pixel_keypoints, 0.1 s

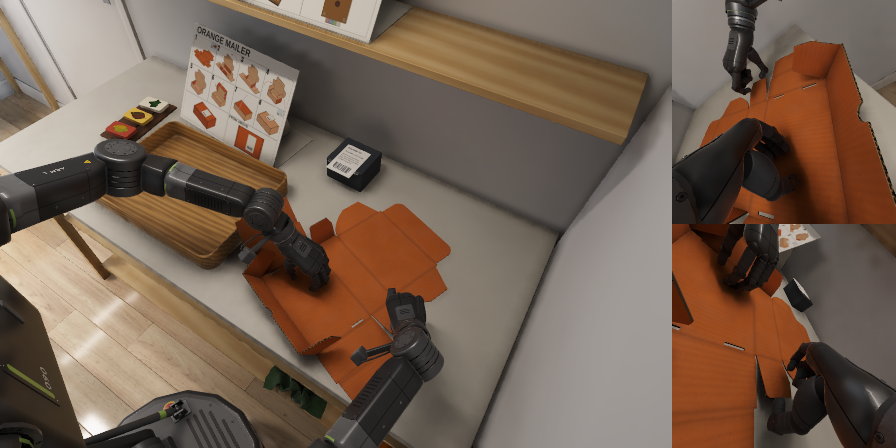R 142 215 945, 17 42 89, -15 -89 44, 27, tips 17 19 106, 16 78 107, 6 43 74, -10 40 66, -21 39 59. L -77 136 1007, -8 59 80, -90 -39 19, 37, tips 15 -21 125, 21 -72 126, 4 -73 126, -12 -73 122, -27 -75 109. Base. Camera 894, 1 -62 -78

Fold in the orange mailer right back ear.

R560629513563659514560634510t504500499i500500500m500500500r500500500l500500500 L468551515452580515478599515t501501500i500477500m500495502r500500500
